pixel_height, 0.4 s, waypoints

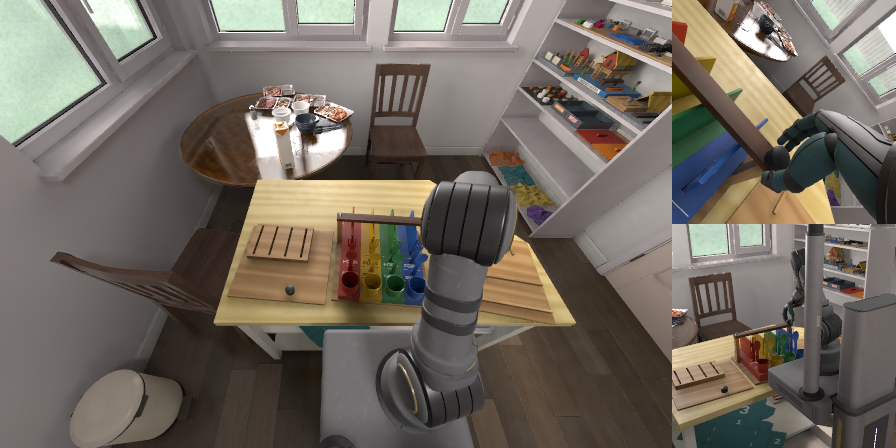R 299 579 483, 0 100 0, -1 0 100, 38, tips 12 13 104, 17 64 105, 3 65 105. Base. Head 0 52. Camera 751, 0 78 62, 100 0 0

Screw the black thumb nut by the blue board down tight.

R429217172500500500499t500500500i500500500m500499500 B500500500
